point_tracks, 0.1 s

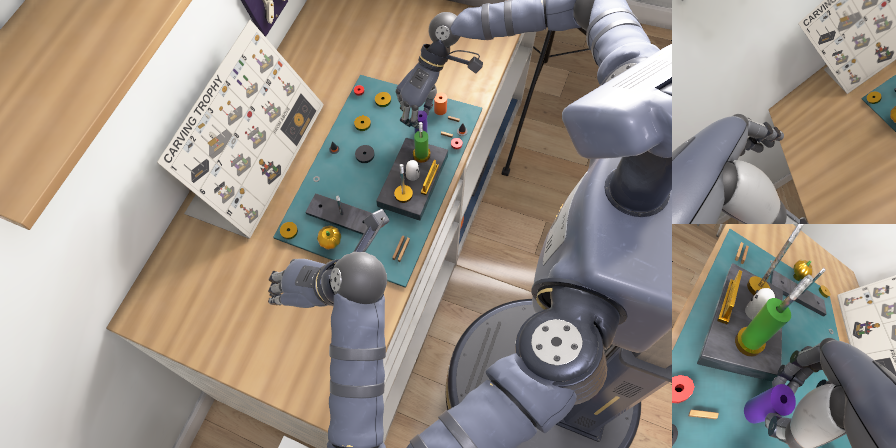R 204 -259 1506, 14 45 88, -70 68 -24, 24, tips 15 28 124, 24 67 125, 6 66 125, -10 40 65, -21 39 58. L -32 115 1024, 13 45 88, 90 32 -30, 96, tips 15 12 123, 21 -106 124, 4 -106 125, -13 -107 122, -28 -104 102. Base. Camera 2114, -13 -45 -88
0: (418.5, 83.8, 1.400)
1: (425.4, 110.0, 1.511)
2: (413.3, 121.7, 1.501)
3: (0.015, 0.028, 0.124)
4: (0.024, 0.067, 0.125)
5: (0.006, 0.066, 0.125)
6: (-0.010, 0.040, 0.065)
7: (-0.021, 0.039, 0.058)
10: (302.5, 264.3, 0.918)
11: (347.6, 305.2, 1.007)
12: (284.7, 280.6, 1.042)
13: (0.015, 0.012, 0.123)
14: (0.021, -0.106, 0.124)
15: (0.004, -0.106, 0.125)
16: (-0.013, -0.107, 0.122)
17: (-0.028, -0.104, 0.102)
base: (0.000, 0.000, 0.000)

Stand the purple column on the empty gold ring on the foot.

0: (418.5, 83.8, 1.400)
1: (423.1, 112.2, 1.509)
2: (415.5, 119.5, 1.503)
3: (0.018, 0.055, 0.113)
4: (0.022, 0.054, 0.120)
5: (0.006, 0.054, 0.119)
6: (-0.010, 0.040, 0.062)
7: (-0.020, 0.039, 0.056)
10: (302.5, 264.4, 0.918)
11: (347.6, 305.4, 1.007)
12: (284.7, 280.8, 1.041)
